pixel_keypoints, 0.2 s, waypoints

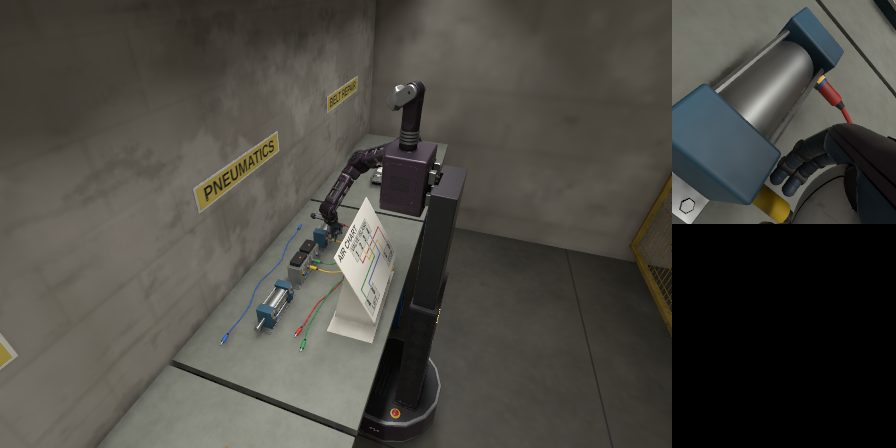R -18 74 1790, -4 96 29, 39 -25 89, 28, tips 12 19 104, 20 60 105, 5 60 105, -8 34 55, -18 33 49. Base. Camera 1132, 0 -83 -56

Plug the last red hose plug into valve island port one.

R497477489494515484498510493t500498500i500502500m500502500r500500500l500500500 B500500500
